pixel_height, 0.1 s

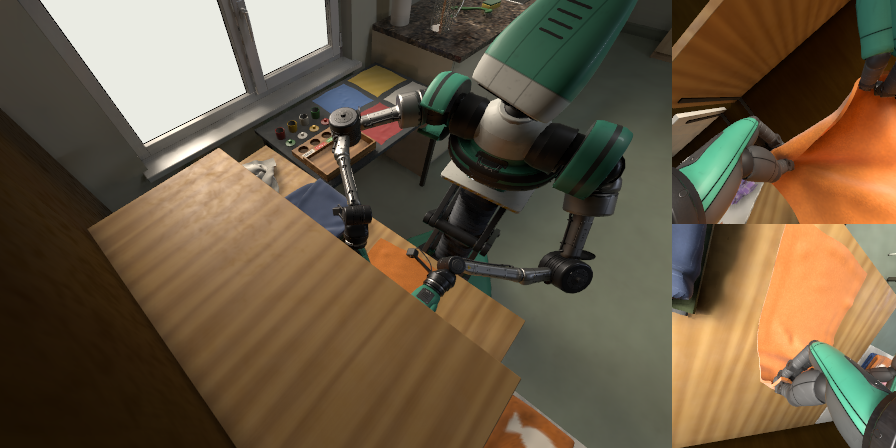R -29 815 373, -56 57 -60, 66 74 8, 0, tips 15 42 125, 22 49 125, 5 51 125, -12 47 122, -28 49 110. L 113 820 241, -47 74 -49, 50 67 54, 0, tips 16 -39 125, 21 -52 126, 4 -49 126, -13 -47 122, -28 -49 109. Base. Camera 949, -5 81 58, 100 6 0

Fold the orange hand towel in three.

R338286128500500501500t507545471i496473485m500487493r500500500l500500500 L393332119t506454470i497527486m501515491r500500500l500500500
